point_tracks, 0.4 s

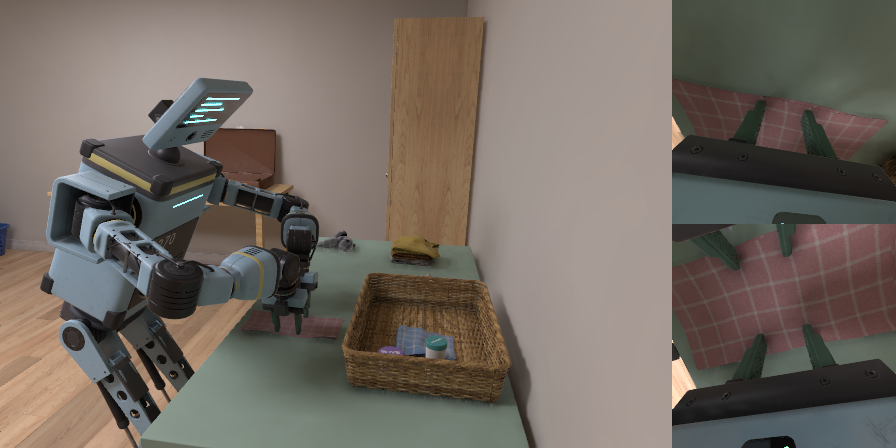R -130 282 1314, 3 87 49, 98 7 -19, 48. L -116 258 1411, -5 100 8, 98 6 -21, 48. Base. Camera 622, 1 -97 -25
0: (283.4, 291.3, 1.256)
1: (275.0, 325.4, 1.320)
2: (299.0, 328.3, 1.307)
10: (296.9, 270.7, 1.402)
11: (306.4, 312.5, 1.404)
12: (284.1, 310.2, 1.418)
base: (0.000, 0.000, 0.000)

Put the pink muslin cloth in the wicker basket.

0: (283.6, 292.9, 1.258)
1: (275.2, 327.0, 1.323)
2: (299.2, 329.8, 1.310)
10: (296.9, 272.0, 1.403)
11: (306.4, 313.8, 1.405)
12: (284.1, 311.5, 1.419)
